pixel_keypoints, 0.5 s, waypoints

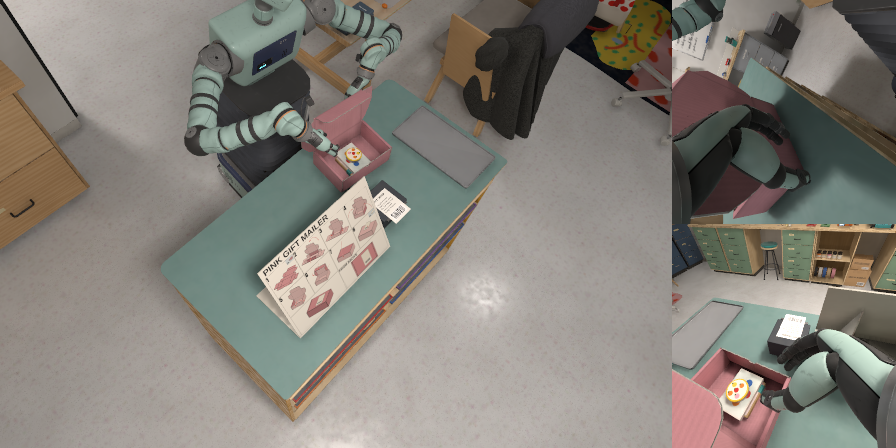R -18 -256 1461, 30 -18 94, 65 76 -6, 39, tips 12 14 104, 18 65 105, 3 65 105. L 70 -430 1728, 12 61 78, 73 -59 35, 47, tips 13 -9 105, 18 -69 106, 3 -69 106. Base. Camera 2239, 5 -46 -89

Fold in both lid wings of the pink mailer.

R450363521452381525470392516t500500500i500500500m500499500 L537251490535285496532300493t500498500i500503500m500503500 B500500500
